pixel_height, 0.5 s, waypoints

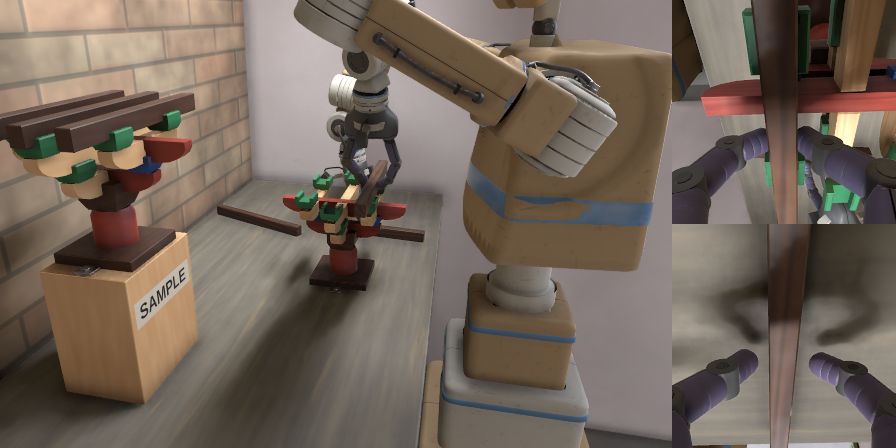R 80 457 1150, 25 97 -8, 31 -1 95, 33, tips 0 -25 146, 0 24 146. L 69 286 925, 7 97 25, -97 1 22, 12, tips 0 14 145, 0 -14 146. Base. Camera 487, 0 37 93, 100 -1 0

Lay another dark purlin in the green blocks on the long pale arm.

R368225022499500500486t500508500i500493500 L372182197500501501488t500475486i500538476 B500500500
